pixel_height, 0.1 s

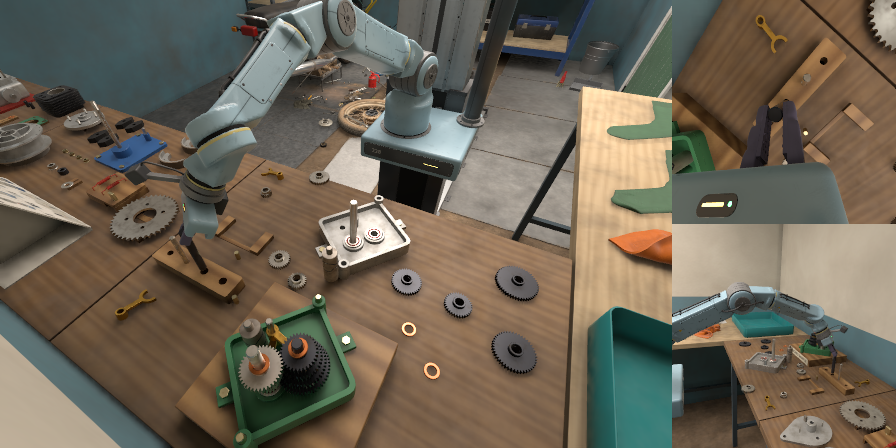R -280 401 375, -53 82 -22, -38 0 92, 14. Base. Camera 538, -2 72 69, 100 3 0

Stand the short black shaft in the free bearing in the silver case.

R186211179500500500486 B500500500
